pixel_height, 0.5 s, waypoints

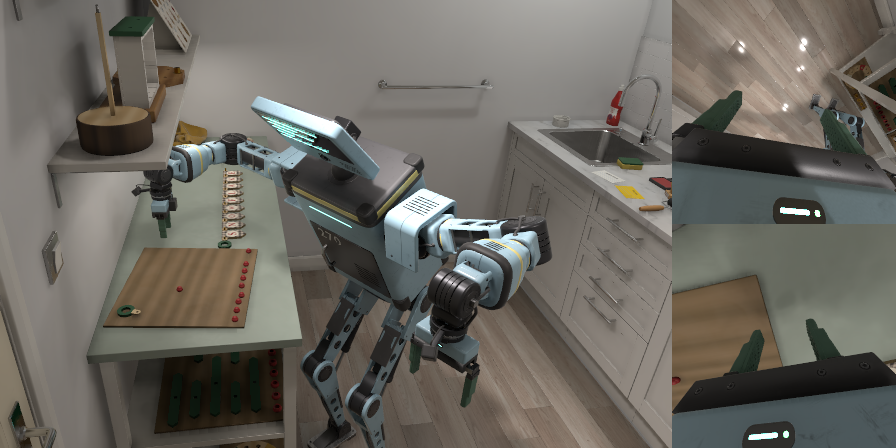R -540 913 1656, 0 100 1, -7 -1 100, 60. L 226 763 810, 0 100 0, -70 0 71, 110. Base. Camera 977, 2 47 88, 100 -4 0

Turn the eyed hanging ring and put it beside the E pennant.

R145259064500517500500 L439381214 B500500500
